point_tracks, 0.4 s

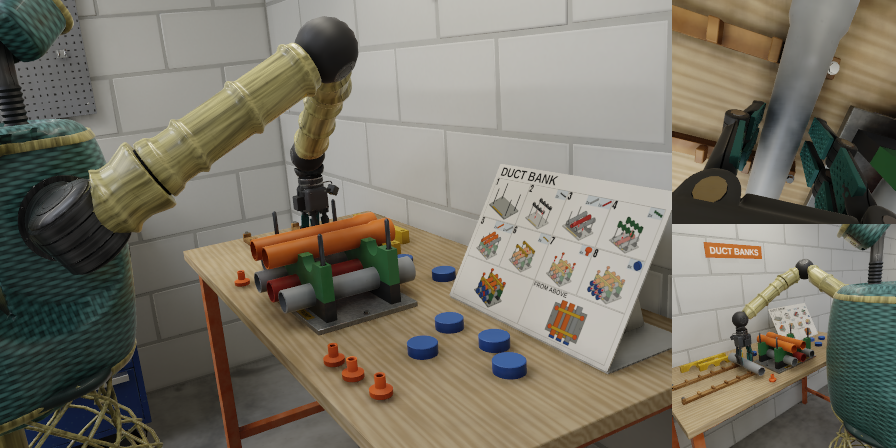R -48 47 1667, 10 96 25, 43 18 -89, 53. Base. Camera 526, -10 -96 -25
0: (311.4, 196.1, 1.638)
1: (311.0, 238.2, 1.700)
2: (322.3, 244.0, 1.635)
base: (0.000, 0.000, 0.000)

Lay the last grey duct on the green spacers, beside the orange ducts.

0: (311.9, 202.0, 1.642)
1: (311.5, 243.8, 1.704)
2: (322.8, 249.9, 1.639)
